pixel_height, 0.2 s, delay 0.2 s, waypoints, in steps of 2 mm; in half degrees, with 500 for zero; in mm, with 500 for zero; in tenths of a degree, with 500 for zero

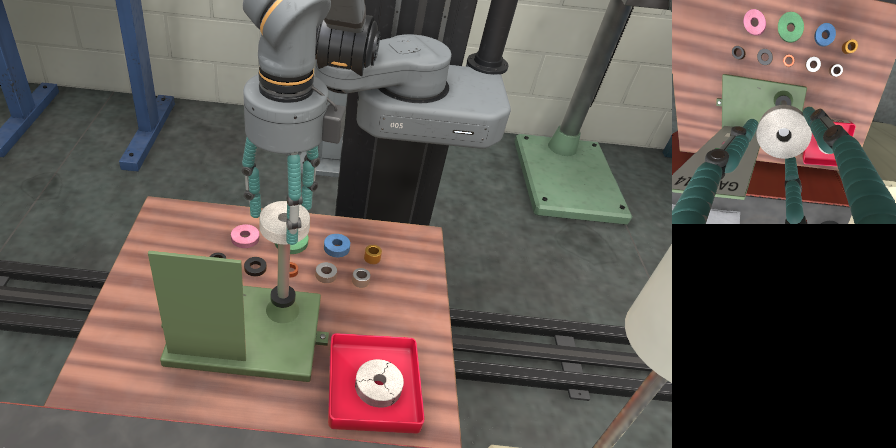R -31 545 613, 1 100 0, 68 -1 73, 69. Base. Camera 1499, 5 67 74, 100 -8 0

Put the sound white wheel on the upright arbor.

R284213477499501500491 B500501500
